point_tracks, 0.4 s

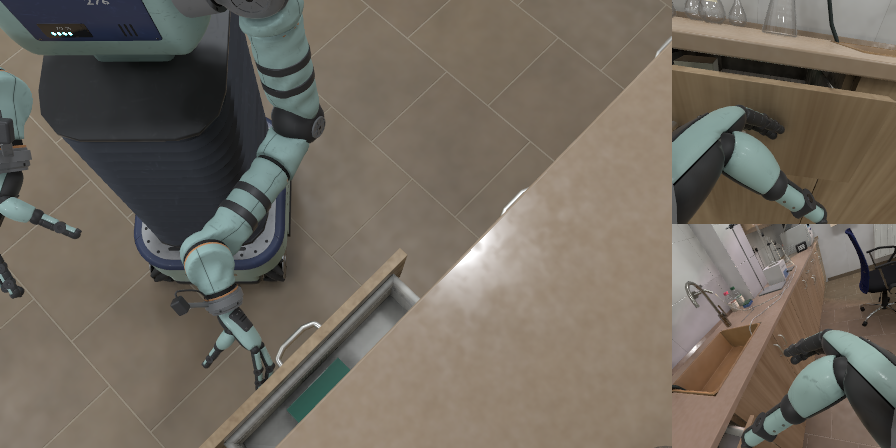R -354 45 814, 69 70 20, -71 70 -2, 81, tips 13 -10 103, 18 89 104, 3 90 105. L -170 250 1121, -28 89 36, -93 -34 13, 81, tips 13 10 103, 17 -87 105, 4 -91 105. Camera 1952, -1 -30 -95
0: (-37.0, 189.7, 0.790)
1: (72.1, 230.7, 0.815)
2: (12.2, 289.3, 0.813)
3: (0.013, -0.010, 0.103)
4: (0.018, 0.089, 0.104)
5: (0.003, 0.090, 0.105)
10: (250.3, 312.3, 1.078)
11: (205.9, 361.9, 1.127)
12: (260.9, 384.4, 1.114)
13: (0.013, 0.010, 0.103)
14: (0.017, -0.087, 0.105)
15: (0.004, -0.091, 0.105)

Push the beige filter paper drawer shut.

0: (-36.8, 189.9, 0.790)
1: (72.3, 230.8, 0.815)
2: (12.5, 289.5, 0.813)
10: (268.7, 340.0, 1.065)
11: (228.0, 395.3, 1.110)
12: (286.6, 411.1, 1.100)
14: (0.019, -0.092, 0.103)
15: (0.004, -0.094, 0.104)
